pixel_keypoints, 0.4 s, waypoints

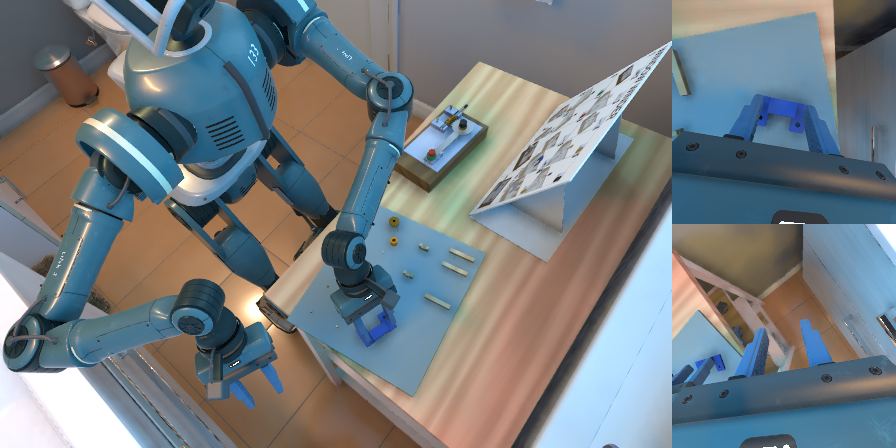R -119 274 714, 33 77 54, -89 45 -10, 41. L 82 201 860, 33 75 57, -84 52 -19, 50. Base. Camera 894, -12 -50 -86

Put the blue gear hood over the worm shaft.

R392681500 L523595520526668518555640517 B500500500
